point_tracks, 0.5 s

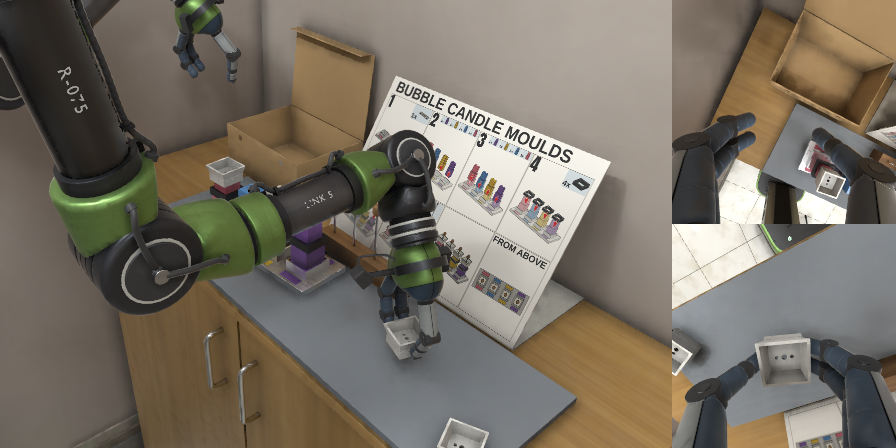R 96 151 897, -3 84 54, -38 -51 77, 36, tips 0 -26 145, 12 27 146, -12 27 146. L -230 -287 1249, 10 69 72, 88 27 -38, 62, tips 0 40 145, 12 -39 147, -12 -39 146. Base. Camera 678, 3 -84 -54
0: (415.2, 262.6, 0.833)
1: (416.4, 348.3, 0.875)
2: (397.2, 321.9, 0.919)
3: (0.000, -0.026, 0.145)
4: (0.012, 0.027, 0.146)
5: (-0.012, 0.027, 0.146)
10: (196.4, 10.9, 1.163)
11: (230.1, 73.8, 1.233)
12: (194.7, 65.8, 1.264)
13: (0.000, 0.040, 0.145)
14: (0.012, -0.039, 0.147)
15: (-0.012, -0.039, 0.146)
base: (0.000, 0.000, 0.000)

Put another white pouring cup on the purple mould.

0: (351.9, 178.8, 0.902)
1: (362.3, 252.4, 0.965)
2: (334.0, 250.1, 0.968)
3: (0.000, -0.017, 0.143)
4: (0.012, 0.019, 0.144)
5: (-0.012, 0.019, 0.144)
10: (196.1, 10.9, 1.163)
11: (229.9, 73.7, 1.233)
12: (194.4, 65.8, 1.265)
15: (-0.012, -0.039, 0.147)
